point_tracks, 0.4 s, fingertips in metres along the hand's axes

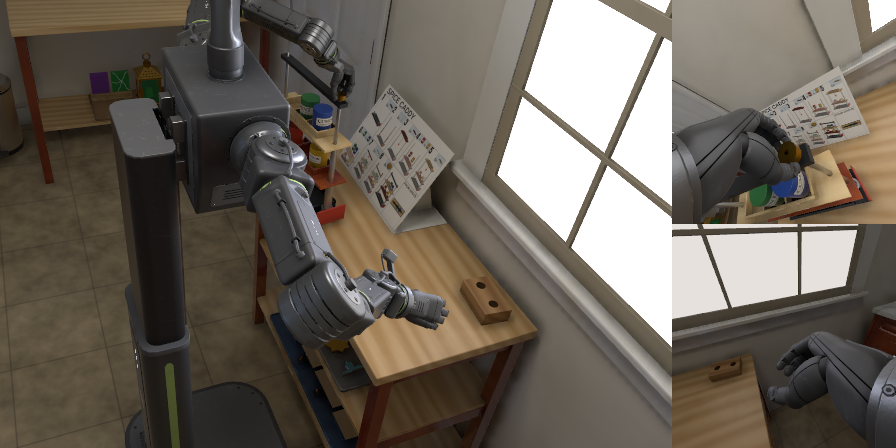R 182 160 1325, 12 13 98, 96 25 -15, 24, tips 13 21 104, 18 58 106, 3 58 105, -11 58 103, -23 60 91. L 12 -339 1716, -10 77 63, -70 39 -59, 23, tips 13 -21 104, 18 -58 105, 3 -56 105, -11 -54 102, -23 -56 92. Base. Camera 1240, 11 -77 -63
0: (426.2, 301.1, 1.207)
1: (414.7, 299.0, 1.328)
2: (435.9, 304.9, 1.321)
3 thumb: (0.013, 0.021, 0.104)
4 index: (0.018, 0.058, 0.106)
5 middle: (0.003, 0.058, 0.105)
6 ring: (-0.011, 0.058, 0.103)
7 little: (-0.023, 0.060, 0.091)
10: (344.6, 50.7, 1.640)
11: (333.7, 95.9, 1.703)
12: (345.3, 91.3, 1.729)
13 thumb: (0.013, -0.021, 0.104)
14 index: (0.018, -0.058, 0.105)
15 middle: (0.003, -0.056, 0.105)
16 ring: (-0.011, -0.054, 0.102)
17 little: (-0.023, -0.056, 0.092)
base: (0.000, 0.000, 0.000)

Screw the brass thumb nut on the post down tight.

0: (426.2, 301.0, 1.207)
1: (414.7, 298.9, 1.328)
2: (435.9, 304.8, 1.321)
10: (344.7, 50.9, 1.641)
11: (335.2, 94.7, 1.710)
12: (343.9, 92.9, 1.723)
13 thumb: (0.015, -0.044, 0.097)
14 index: (0.017, -0.043, 0.101)
15 middle: (0.003, -0.050, 0.104)
16 ring: (-0.011, -0.051, 0.102)
17 little: (-0.023, -0.053, 0.092)
